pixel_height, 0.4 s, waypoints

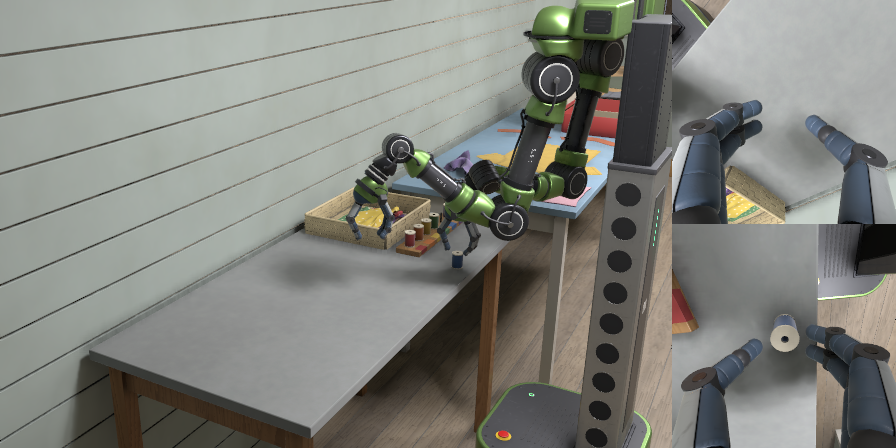R 349 835 2057, 0 100 0, 85 0 -52, 45, tips 0 -32 146, 12 31 146, -12 30 146. L 85 715 1866, 0 100 0, -96 0 -28, 45, tips 0 32 145, 12 -31 147, -12 -30 147. Base. Camera 897, 0 35 94, 100 1 0

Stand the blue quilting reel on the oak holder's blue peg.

R457254038500500500501t500500500i500500500m500500500 L369232183500500500501t500501500i500500499m500500500 B500500500
